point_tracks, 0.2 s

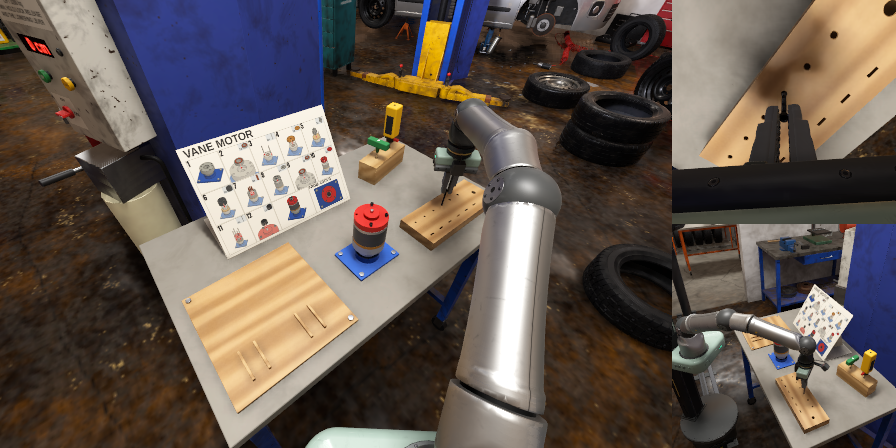R 324 -103 889, 0 70 71, 99 9 -10, 7. Base. Head 2 45. Camera 645, 0 -70 -71
0: (457.7, 151.9, 0.804)
1: (441.3, 187.3, 0.890)
2: (450.9, 188.0, 0.887)
base: (0.000, 0.000, 0.000)
head: (0.038, 0.788)

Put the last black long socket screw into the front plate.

0: (459.3, 146.9, 0.793)
1: (443.8, 183.3, 0.879)
2: (451.0, 183.9, 0.877)
head: (0.035, 0.789)
